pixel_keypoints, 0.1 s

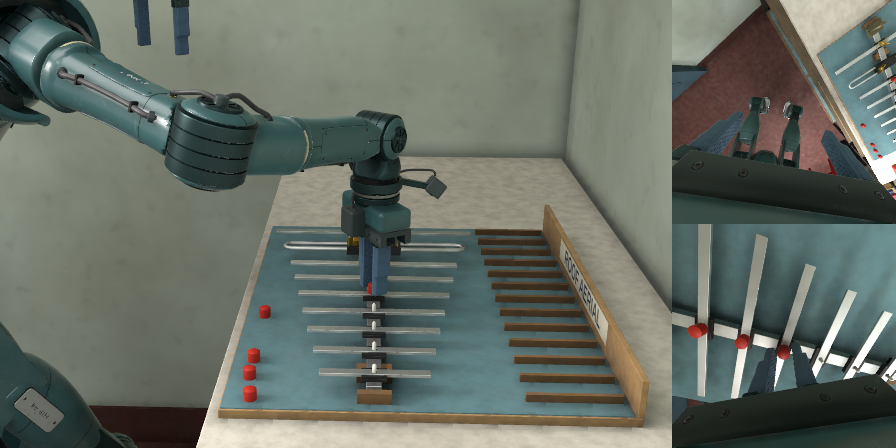R 52 80 1254, -1 94 35, 45 31 -83, 23. L -279 -292 1455, 0 94 34, 64 27 -72, 110. Base. Camera 564, 0 -94 -34

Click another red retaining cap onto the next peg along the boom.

R535450496 B500500500
